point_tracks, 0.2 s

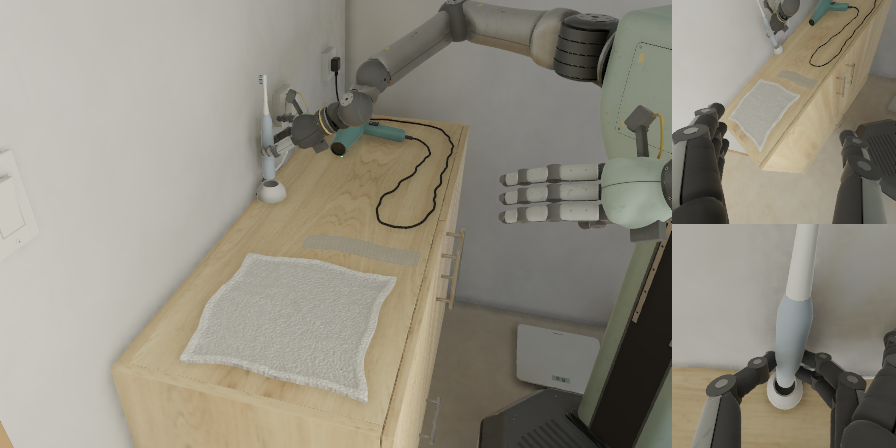R -156 -177 1265, -85 29 44, 21 -58 79, 20, tips 0 -15 143, 23 103 128, 0 23 144, -23 19 144. L 272 -17 682, -53 14 84, 84 19 50, 126, tips 0 76 145, 23 -74 147, 0 -74 147, -23 -74 147. Camera 655, 0 -85 -53
0: (310.4, 127.4, 1.212)
1: (265.0, 150.8, 1.250)
2: (270.2, 142.6, 1.281)
3: (0.000, -0.015, 0.143)
4: (0.023, 0.103, 0.128)
5: (0.000, 0.023, 0.144)
6: (-0.023, 0.019, 0.144)
10: (649.4, 191.1, 0.582)
11: (588.1, 220.4, 0.719)
12: (512.5, 196.6, 0.646)
13: (0.000, 0.076, 0.145)
14: (0.023, -0.074, 0.147)
15: (0.000, -0.074, 0.147)
16: (-0.023, -0.074, 0.147)

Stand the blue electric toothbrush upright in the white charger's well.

0: (311.2, 129.8, 1.214)
1: (266.7, 151.5, 1.257)
2: (270.0, 146.4, 1.276)
3: (0.000, 0.008, 0.131)
5: (0.000, 0.005, 0.137)
6: (-0.023, 0.003, 0.137)
10: (649.4, 191.3, 0.582)
11: (588.0, 220.5, 0.719)
12: (512.5, 196.7, 0.646)
